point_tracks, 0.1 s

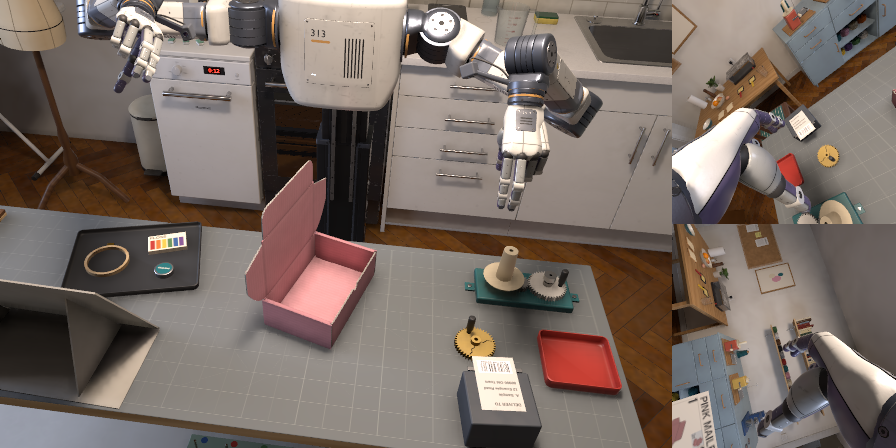R -342 -240 953, -27 94 -21, 61 0 -79, 96, tips 15 -12 123, 24 105 124, 6 106 125, -10 40 66, -21 39 59. L 300 -73 1024, -3 77 63, 13 -63 77, 96, tips 15 12 123, 24 -105 124, 6 -106 125, -10 -40 67, -22 -39 60. Base. Camera 1802, 2 -77 -63
0: (153.6, 16.5, 0.978)
1: (118.5, 85.5, 0.999)
2: (141.6, 71.9, 0.908)
3: (0.015, -0.012, 0.123)
4: (0.024, 0.105, 0.124)
5: (0.006, 0.106, 0.125)
6: (-0.010, 0.040, 0.066)
7: (-0.021, 0.039, 0.059)
10: (518.0, 122.8, 0.947)
11: (499.6, 164.4, 1.068)
12: (506.0, 201.6, 0.979)
13: (0.015, 0.012, 0.123)
14: (0.024, -0.105, 0.124)
15: (0.006, -0.106, 0.125)
16: (-0.010, -0.040, 0.067)
17: (-0.022, -0.039, 0.060)
base: (0.000, 0.000, 0.000)

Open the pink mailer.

0: (145.4, 29.4, 0.998)
1: (131.1, 98.0, 1.064)
2: (138.2, 98.3, 0.962)
4: (0.023, 0.106, 0.124)
14: (0.024, -0.106, 0.124)
17: (-0.021, -0.039, 0.061)
